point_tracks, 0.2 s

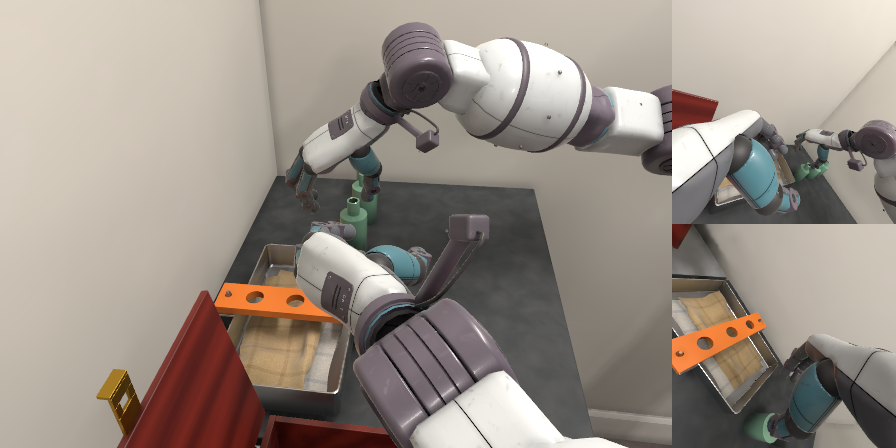R 5 -44 889, 7 57 82, -99 12 0, 66, tips 21 15 153, 30 101 155, 6 101 155. L 45 27 608, 38 -14 92, 92 20 -35, 61, tips 21 -17 153, 30 -99 155, 6 -99 155. Base. Camera 622, -3 -82 -57
0: (332.7, 142.6, 0.791)
1: (365.3, 191.7, 0.889)
2: (311.5, 198.3, 0.889)
3: (0.021, 0.015, 0.153)
4: (0.030, 0.101, 0.155)
5: (0.006, 0.101, 0.155)
10: (334.8, 272.9, 0.498)
11: (412.8, 256.6, 0.594)
12: (342.1, 240.2, 0.622)
13: (0.021, -0.017, 0.153)
14: (0.030, -0.099, 0.155)
15: (0.006, -0.099, 0.155)
base: (0.000, 0.000, 0.000)

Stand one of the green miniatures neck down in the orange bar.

0: (334.1, 140.4, 0.805)
1: (369.0, 189.7, 0.899)
2: (315.9, 190.4, 0.910)
10: (334.7, 272.9, 0.498)
11: (412.8, 256.7, 0.594)
12: (341.9, 240.2, 0.622)
